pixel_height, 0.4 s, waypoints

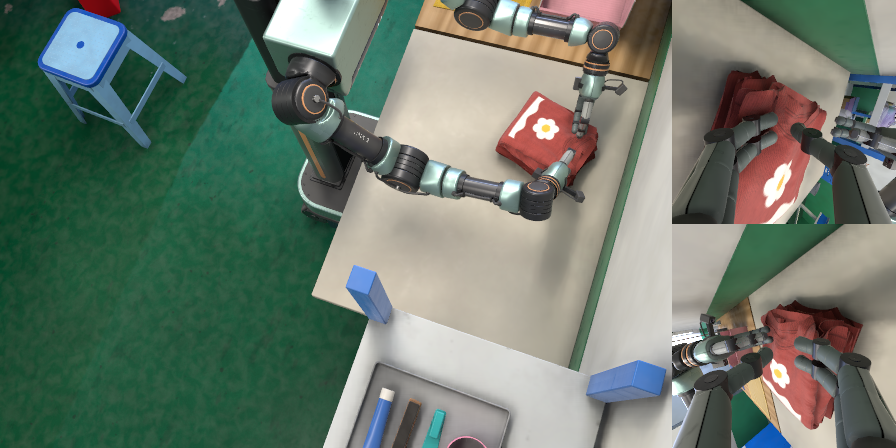R 323 1558 618, 44 65 62, -36 76 -54, 23, tips 0 -21 145, 12 19 146, -12 19 146. L 376 1598 723, -18 67 -72, -17 -74 -65, 14, tips 0 16 145, 12 -15 147, -12 -15 147. Base. Camera 1695, -15 94 30, 99 16 0

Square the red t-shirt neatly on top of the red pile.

R569155134509506495494t500505499i500496499m500496499 L579129095500500500503t500500500i500498501m500497501 B500500500
